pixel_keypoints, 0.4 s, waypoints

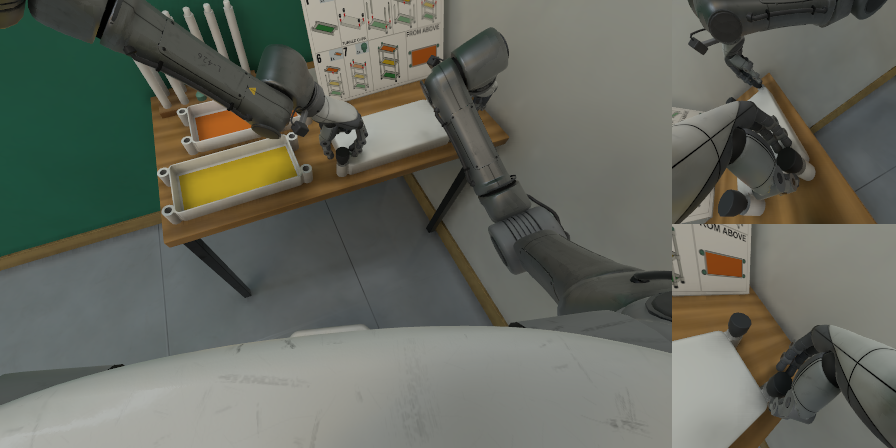R 318 -276 731, 0 48 88, 67 -65 36, 39, tips 14 23 134, 26 78 136, 7 78 135, -11 44 65. L 15 -171 674, 0 48 88, -95 27 -15, 39, tips 14 -23 134, 26 -78 136, 6 -78 135, -11 -44 64. Base. Head -6 61. Camera 587, 0 -48 -88

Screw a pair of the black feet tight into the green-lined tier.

R642273500615349498629329502t500500500i500501500m500501500r500499506 L506329500493397499519388501t500500500m500499500r500500506 B500500500
